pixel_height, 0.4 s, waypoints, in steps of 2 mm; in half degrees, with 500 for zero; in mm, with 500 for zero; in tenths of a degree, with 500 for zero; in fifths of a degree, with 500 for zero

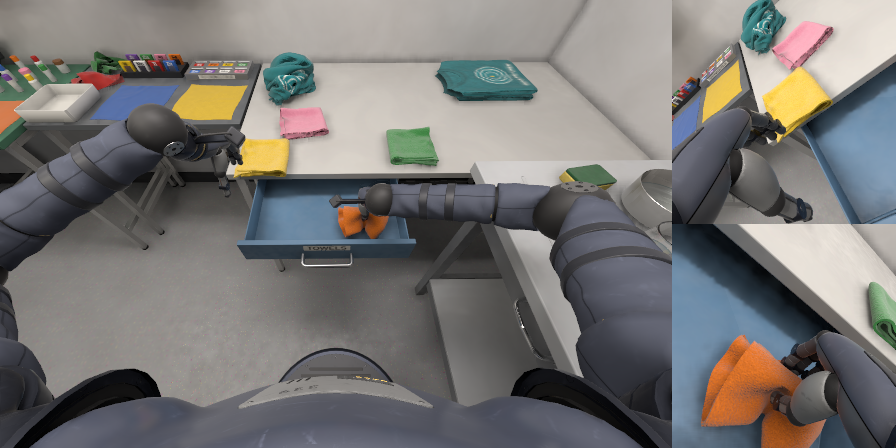R 85 615 451, 0 100 0, -1 0 100, 17, tips 14 35 123, 21 66 125, 4 67 125, -12 63 122, -28 63 109. L -247 420 424, 0 100 0, 0 0 -100, 89, tips 15 5 124, 22 -98 126, 4 -99 126, -13 -99 122, -28 -99 105. Base. Head 0 56. Camera 1373, 0 83 56, 100 0 0

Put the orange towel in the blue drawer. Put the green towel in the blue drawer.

R362217372500500500485t502517494i500489497m500495498r500498499l500500500 L231174477500500500499t500500500i500500500m500500500r500500500l500500500 B500500500
